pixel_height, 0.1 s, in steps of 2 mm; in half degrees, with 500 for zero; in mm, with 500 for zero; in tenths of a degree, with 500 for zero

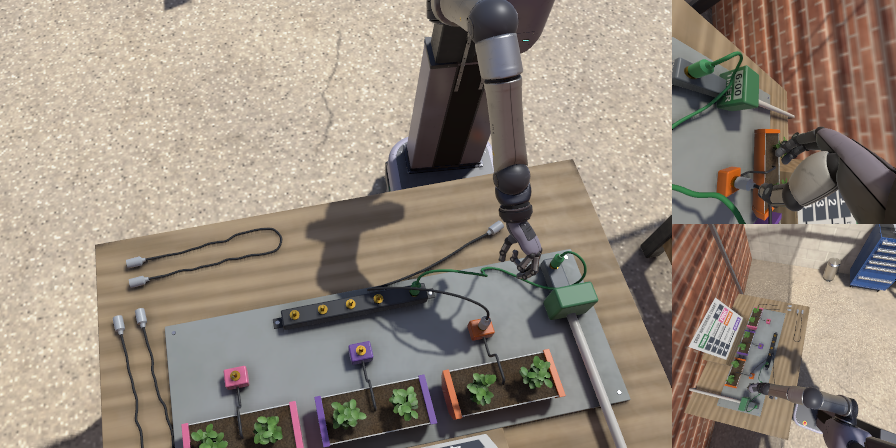R 368 1249 520, -29 89 -35, 70 -5 -71, 36, tips 13 15 105, 20 63 105, 5 64 106, -8 34 55. Base. Camera 2263, 0 90 44, 100 0 0

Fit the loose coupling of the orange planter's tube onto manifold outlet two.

R516236516518506478501t500500500i500500500m500501500r500500500 B500500500
